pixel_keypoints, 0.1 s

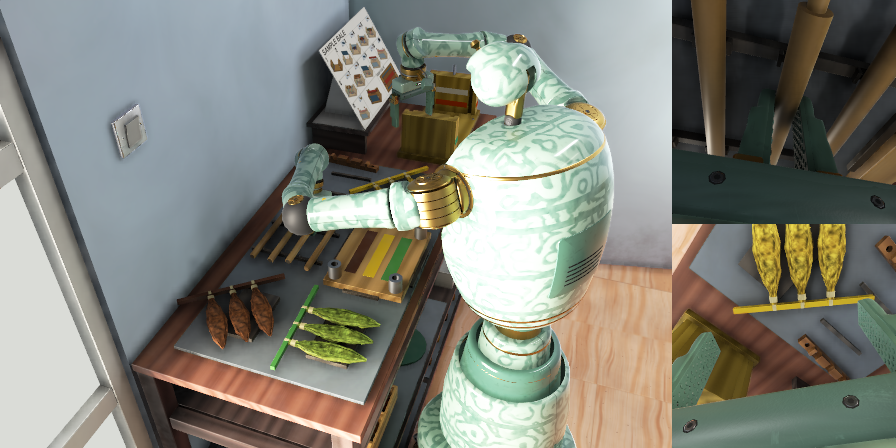R 216 -305 1830, 5 80 60, -84 36 -41, 110. L -76 17 1828, -5 92 40, 93 19 -32, 16. Base. Camera 1156, -5 -79 -60

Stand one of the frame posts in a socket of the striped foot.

R575279500 L473431485476491489470489486 B500500500
